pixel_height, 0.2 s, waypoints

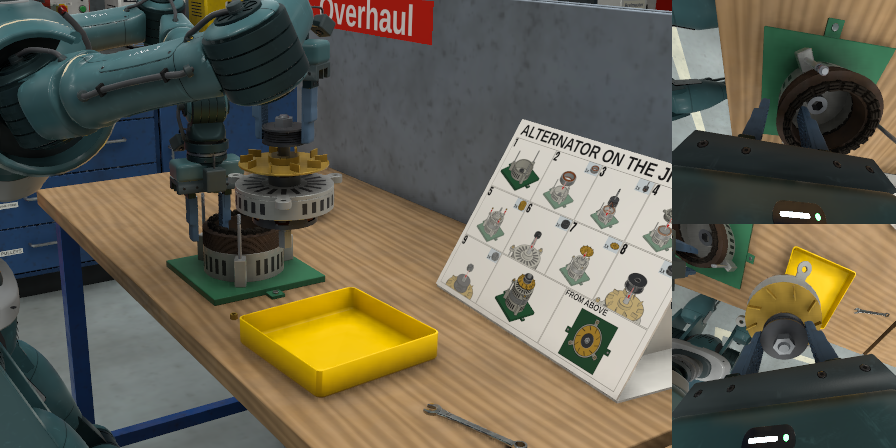R -66 250 1159, -1 100 0, 92 0 -38, 57. L -203 462 1370, -1 100 0, 89 1 45, 40. Base. Camera 547, 0 31 95, 100 -1 0

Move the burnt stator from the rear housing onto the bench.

R282123307500500500491 L208235076500500499500 B500500500
